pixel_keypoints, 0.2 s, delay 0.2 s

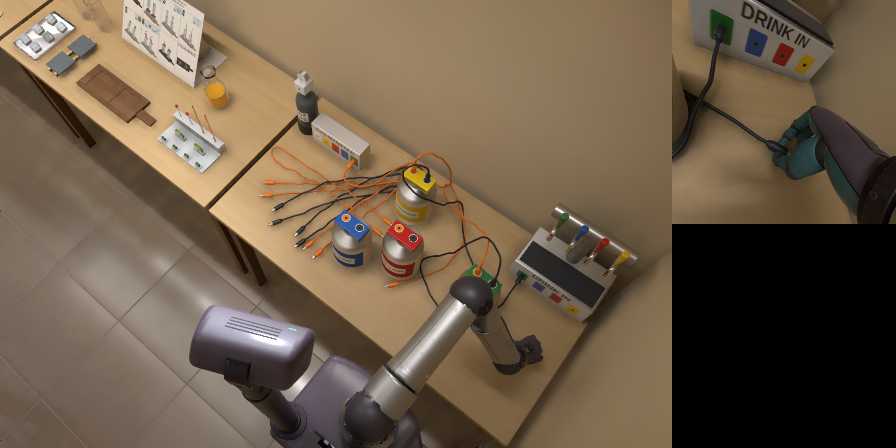R 557 381 1781, -1 34 94, 91 -38 15, 3, tips 17 34 123, 16 58 124, 7 45 63, -10 42 56, -22 42 51. Base. Camera 2588, -4 -42 -91

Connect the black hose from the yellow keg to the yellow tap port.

R698705482685718482688715481t501509498i501491497m500500500r500500500l500500499 B500500500
